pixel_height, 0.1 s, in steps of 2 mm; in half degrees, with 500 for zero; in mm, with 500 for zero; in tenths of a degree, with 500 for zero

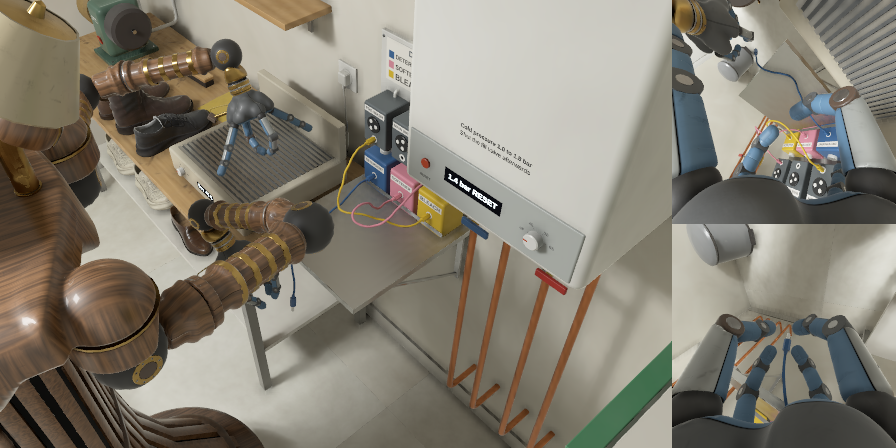R -251 1323 1073, 47 83 -30, 21 22 95, 40, tips 0 -30 179, 30 0 179, 0 30 179, -30 0 179. L -231 1053 1353, 31 87 -39, -54 50 67, 29, tips 0 24 163, 144 0 160, 0 -24 163, -146 0 158. Base. Camera 2115, -3 70 71, 100 4 0

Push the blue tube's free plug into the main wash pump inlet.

R263297392501503500501t500500500i500500500m499500500r501500500 L267154531500500500501t500500500i503500498m500500500r501500500 B500500500
